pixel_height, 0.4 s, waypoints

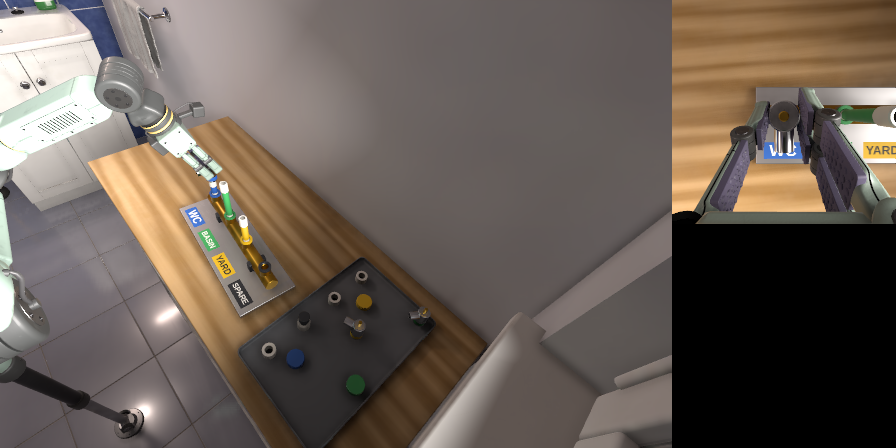R -256 526 615, 36 90 26, 59 0 -81, 26. Base. Camera 688, 8 75 65, 99 -10 0

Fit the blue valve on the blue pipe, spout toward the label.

R208172138500500500475 B500500500
